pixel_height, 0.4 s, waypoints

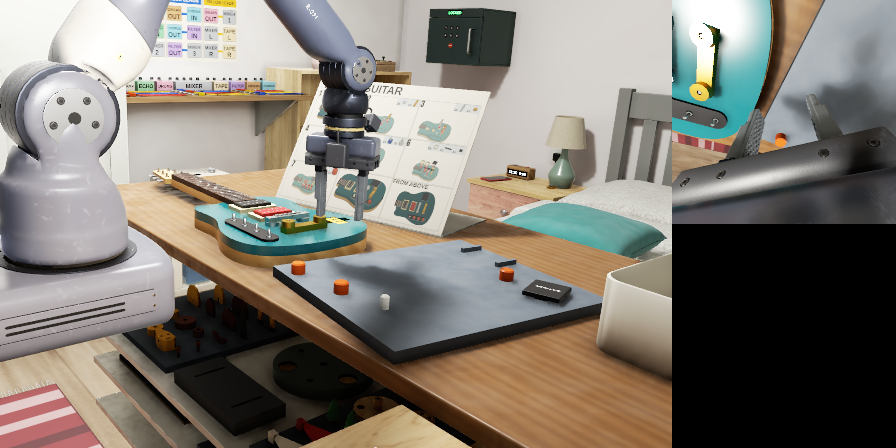R 18 256 1028, -1 100 -1, 96 1 -28, 52. Base. Camera 354, 1 26 97, 100 -4 0

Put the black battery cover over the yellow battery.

R400219097500567499500 B500500500
